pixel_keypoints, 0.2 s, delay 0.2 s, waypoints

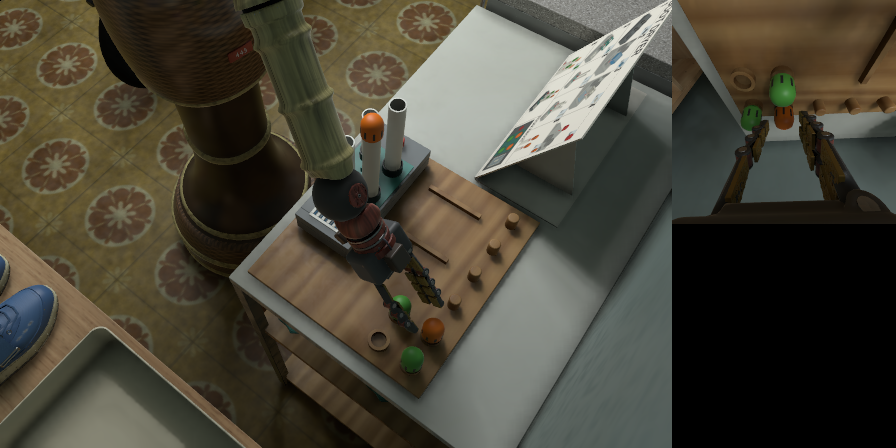R 142 146 1021, 49 69 54, 61 -71 36, 49. Camera 1067, -3 -47 -88

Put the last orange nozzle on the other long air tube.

R563585526585667528600634521
